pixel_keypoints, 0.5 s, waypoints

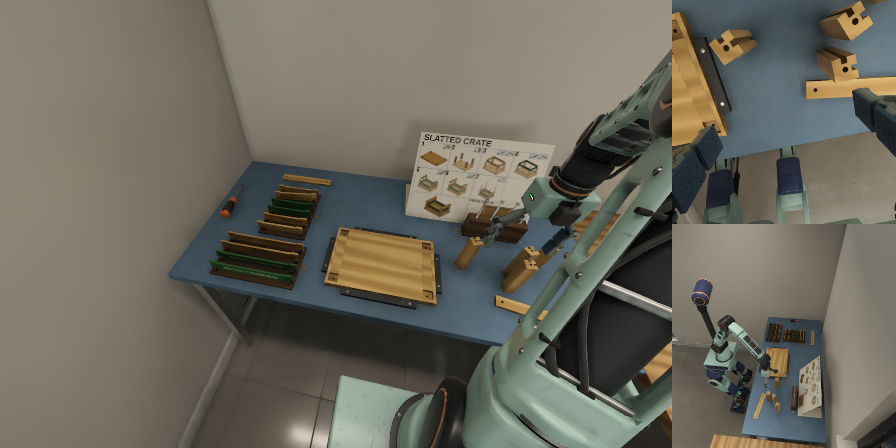R 438 54 616, -1 67 74, 99 13 -11, 124. Base. Head 12 48. Camera 695, 0 -67 -74

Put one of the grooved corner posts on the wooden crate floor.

R736496542686541530719546542 B500500500
